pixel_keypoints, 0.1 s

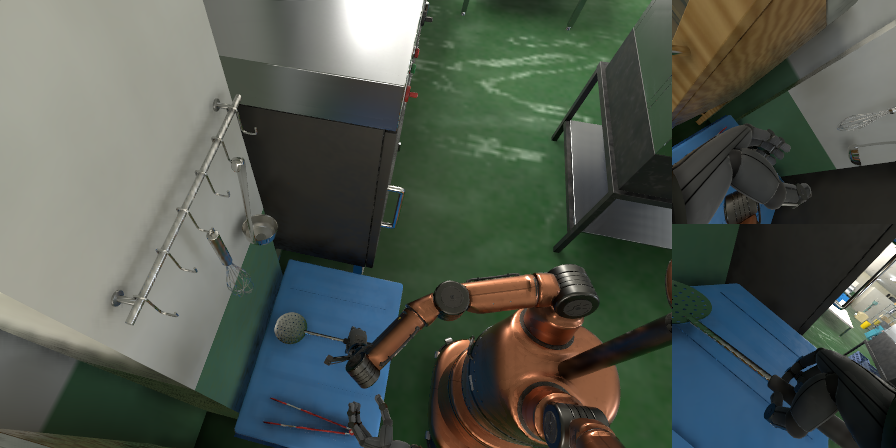R 40 368 1317, -23 43 87, 24 -84 48, 6, tips 15 25 91, 15 51 92, 6 37 53, -9 35 48. L 60 362 848, -27 -88 39, 83 -42 -37, 46, tips 12 -10 104, 18 -68 105, 3 -68 105, -11 -69 102. Camera 2175, 0 -49 -87

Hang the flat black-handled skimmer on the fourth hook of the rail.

R523660483512677486513668483t502517491i504483489m500500500r500501499 L547861500542762501516773499t500500500i500500499m500500500
